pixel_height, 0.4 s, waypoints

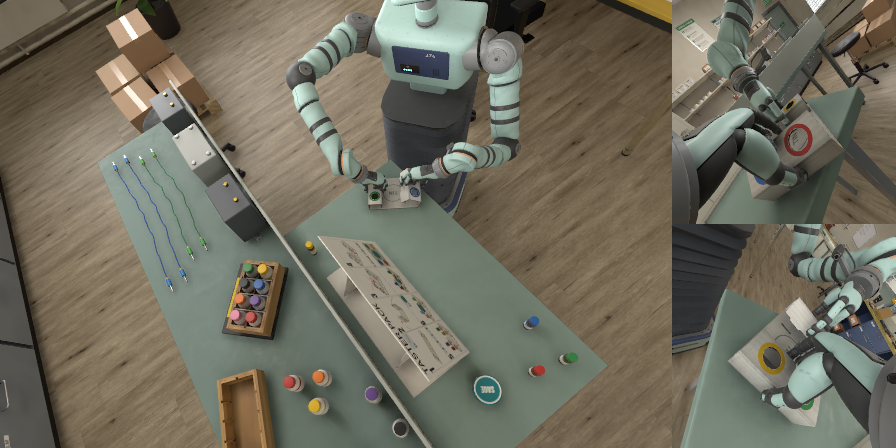R -69 1070 664, -8 100 -3, 100 8 -3, 26, tips 13 11 104, 13 62 105, 5 38 52. L 51 1053 662, -31 95 2, 95 31 4, 35, tips 12 -8 104, 13 -74 105, 5 -37 62. Base. Camera 1092, -17 88 45, 98 19 0

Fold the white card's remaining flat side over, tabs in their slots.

R375190018501500501485t501522495i502483496m500499501 L409185031497500446480t501492500i501508500m500500496 B500500500
